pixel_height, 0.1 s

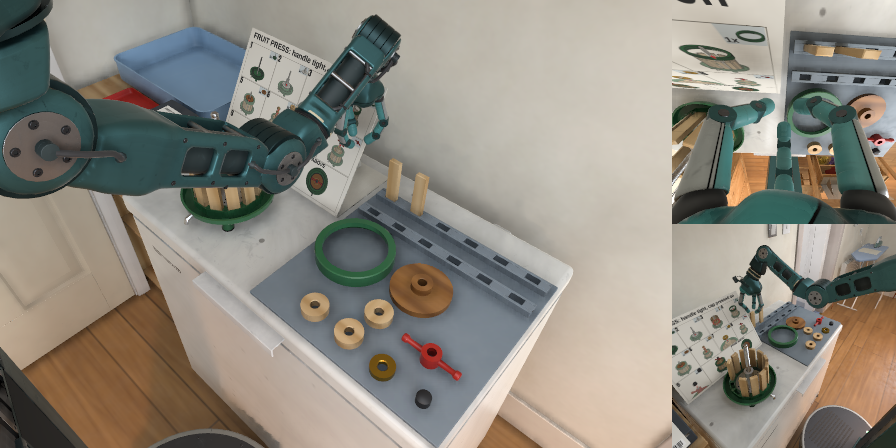R 48 589 842, 3 100 2, 36 1 -93, 27, tips 0 -22 152, 19 11 152, -19 11 152. Base. Camera 789, 1 71 71, 100 -1 0

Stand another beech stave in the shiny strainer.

R385143196504526499501t500500500i500500500m500499499 B500500500
